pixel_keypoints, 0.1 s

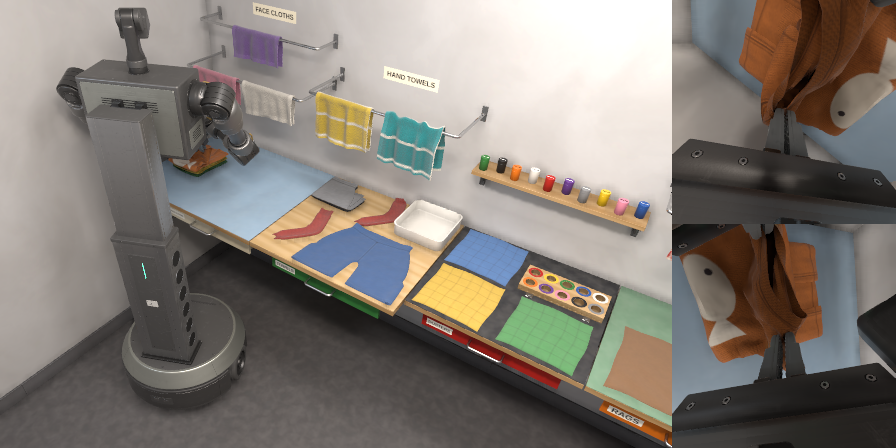R -620 -352 2455, 0 35 94, 46 -83 31, 6. L -730 -397 2509, -6 45 89, -30 84 -45, 3. Base. Camera 2112, 3 -80 -60

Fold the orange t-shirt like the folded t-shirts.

R360366497365387498366385496 L340351497344379496347369498 B455499524
